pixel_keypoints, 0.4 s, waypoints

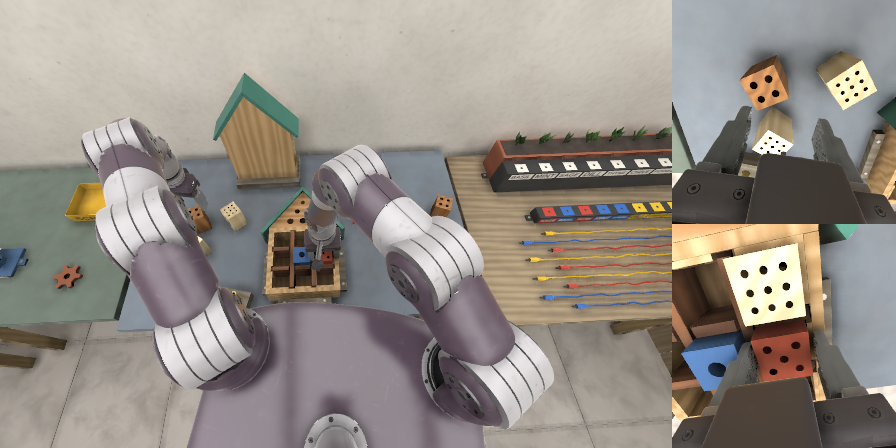R -36 90 917, 0 49 87, 100 -5 3, 60. L -431 -60 920, 0 49 87, 99 10 -6, 65. Base. Camera 1751, 0 -49 -87

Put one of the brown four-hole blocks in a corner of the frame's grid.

R486514489475543490499540490 L336431505369468507340468502 B500500500
